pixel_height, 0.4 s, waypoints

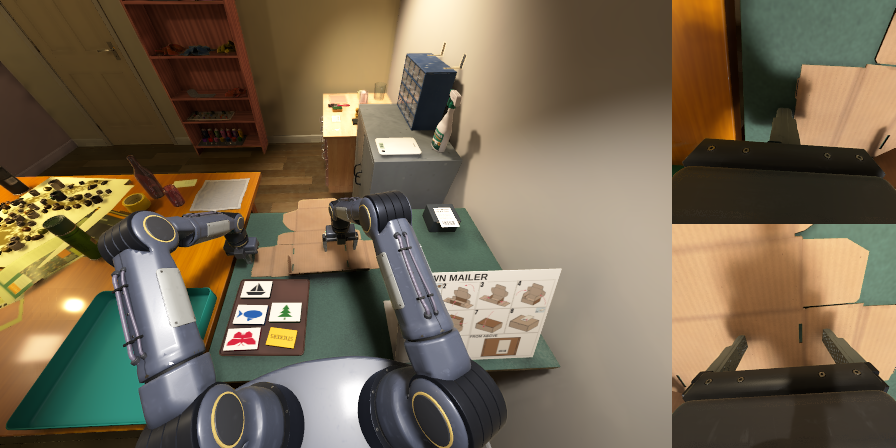R 18 767 558, 0 100 0, 100 0 8, 110. L -345 768 494, 1 100 0, 100 -1 8, 0. Base. Head -6 48. Camera 782, 0 74 67, 100 0 0

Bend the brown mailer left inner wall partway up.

R339247009500500498501 L251260012500500500500 B500500500 E501500
